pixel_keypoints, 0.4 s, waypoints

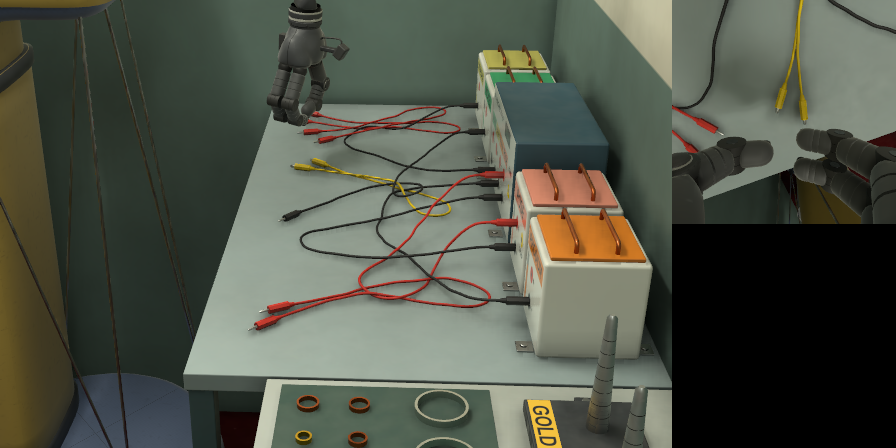R -65 -194 1800, -6 89 45, -49 37 -79, 20, tips 0 -21 159, 15 21 160, -15 21 160. Base. Camera 682, 0 -90 -43

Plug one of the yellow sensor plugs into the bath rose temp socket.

R457279494458369493450378495t500500500m500500500 B500501500
